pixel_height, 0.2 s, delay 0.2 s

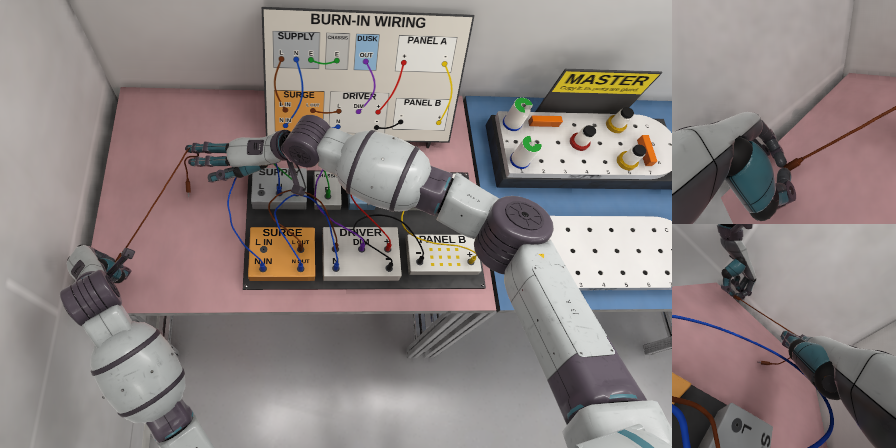R -143 1085 637, -16 95 27, -98 -18 6, 35, tips 72 128 91, 37 177 120, 5 190 125. L -435 1164 404, 20 94 27, 87 -5 -50, 0, tips 27 -44 133, 28 -68 135, 9 -56 78. Base. Camera 1201, 7 91 41, 100 -7 0

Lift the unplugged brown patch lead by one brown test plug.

R244166118499503502499t500500500i500501499m493499500 L114266037500500500500t499487495i502513491m500500501 B500500500
